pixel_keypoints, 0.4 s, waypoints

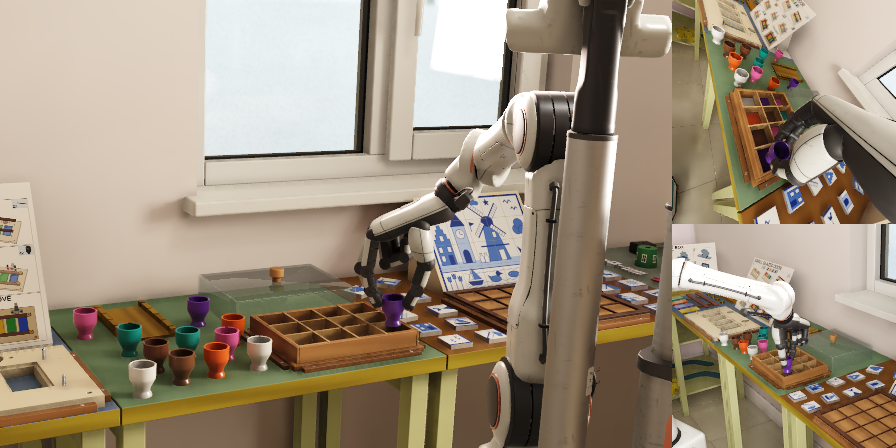R 98 126 1778, -7 97 22, -96 -13 25, 31, tips 21 38 177, 34 90 179, 9 90 178, -14 61 79, -31 59 72. Base. Camera 1382, 4 -97 -22

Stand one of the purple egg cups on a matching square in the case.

R562527505564629504544624502t502513497i499491498m500496499r500500500l501500500 B500500500
